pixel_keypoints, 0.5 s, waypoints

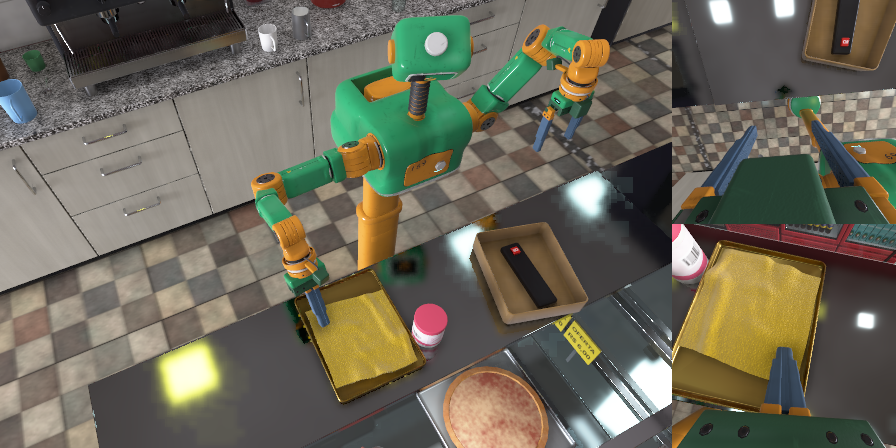R -28 208 1114, 29 85 45, -85 44 -30, 0. L 502 -195 1183, 2 60 80, -90 35 -24, 80. Camera 2183, -3 -60 -80

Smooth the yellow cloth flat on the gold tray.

R463573496484637497477644497 L732311499697383499731363499
